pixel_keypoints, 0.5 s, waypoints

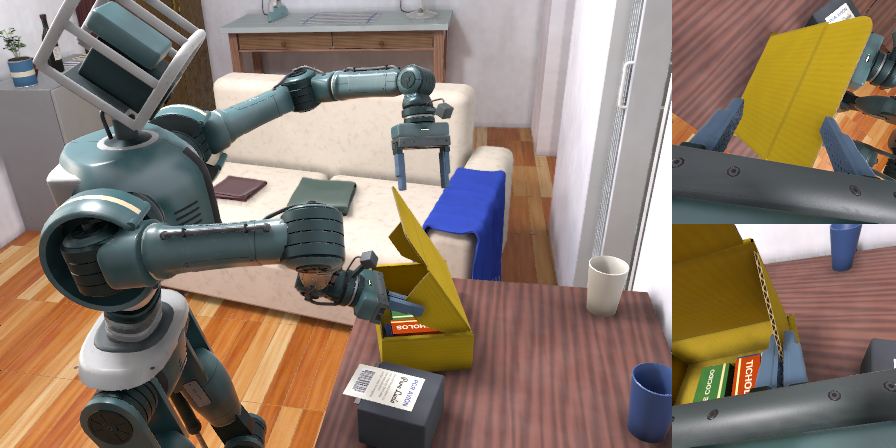R 154 161 1166, 94 29 19, 4 46 -89, 2. L 179 -83 1246, 7 100 -1, -96 7 -26, 83. Base. Camera 841, -5 -88 -46

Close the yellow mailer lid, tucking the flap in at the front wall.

R521599500578621498580629503 L604373506572454510620464498 B500500500
